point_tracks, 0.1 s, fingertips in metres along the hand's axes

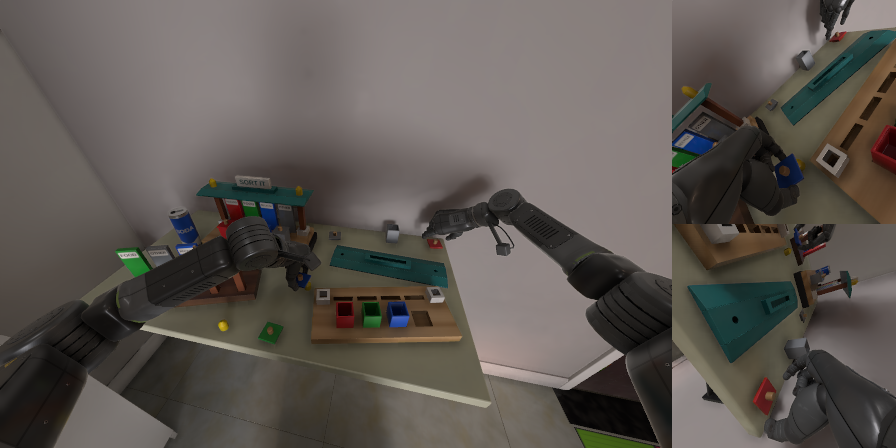R 327 42 728, 4 38 92, -100 -5 7, 40, tips 16 9 124, 15 84 126, 7 43 74, -10 40 66, -22 40 59. L -90 137 564, 0 81 58, -34 55 -76, 22, tips 15 -21 124, 15 -73 126, 7 -44 71, -10 -40 63, -21 -40 57. Base. Camera 499, 0 -81 -58
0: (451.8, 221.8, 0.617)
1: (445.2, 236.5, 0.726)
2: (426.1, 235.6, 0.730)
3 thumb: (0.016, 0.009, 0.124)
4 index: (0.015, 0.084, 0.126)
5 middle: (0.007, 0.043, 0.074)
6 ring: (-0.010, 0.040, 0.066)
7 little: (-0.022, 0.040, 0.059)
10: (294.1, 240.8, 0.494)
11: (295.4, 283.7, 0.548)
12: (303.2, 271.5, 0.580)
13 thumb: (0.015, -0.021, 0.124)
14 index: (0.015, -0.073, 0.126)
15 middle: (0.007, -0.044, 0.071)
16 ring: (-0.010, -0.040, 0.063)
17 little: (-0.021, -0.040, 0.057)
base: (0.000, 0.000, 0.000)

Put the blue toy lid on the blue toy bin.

0: (451.9, 221.8, 0.617)
1: (445.3, 236.6, 0.726)
2: (426.2, 235.6, 0.730)
3 thumb: (0.015, 0.009, 0.125)
5 middle: (0.007, 0.044, 0.074)
7 little: (-0.021, 0.040, 0.059)
10: (316.2, 241.4, 0.471)
11: (316.9, 283.9, 0.530)
12: (320.6, 275.3, 0.551)
13 thumb: (0.016, -0.033, 0.122)
14 index: (0.016, -0.061, 0.123)
15 middle: (0.007, -0.044, 0.069)
16 ring: (-0.010, -0.040, 0.061)
17 little: (-0.021, -0.040, 0.055)
